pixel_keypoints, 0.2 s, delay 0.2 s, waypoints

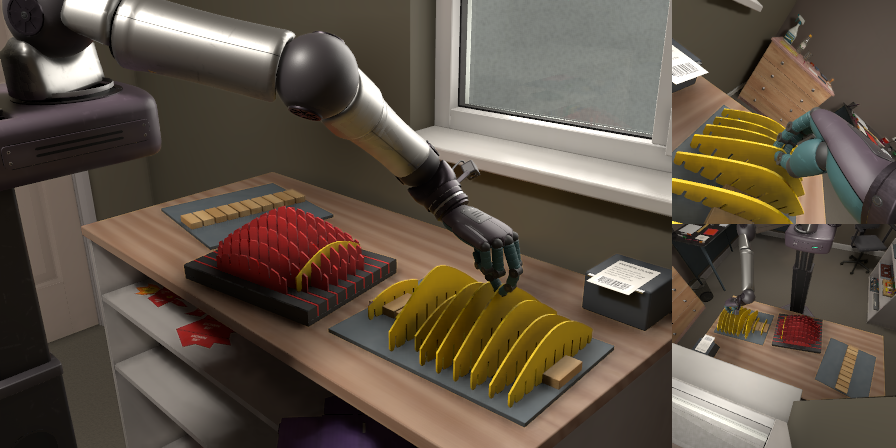R 258 96 1109, 21 96 20, 67 1 -74, 0, tips 15 41 123, 24 55 125, 6 55 125, -10 40 63, -21 39 57. Base. Camera 632, -4 -93 -37

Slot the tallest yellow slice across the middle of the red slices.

R651438485658550486671551483t501511496i499494498m499494497r500500496l500500497 B500501500
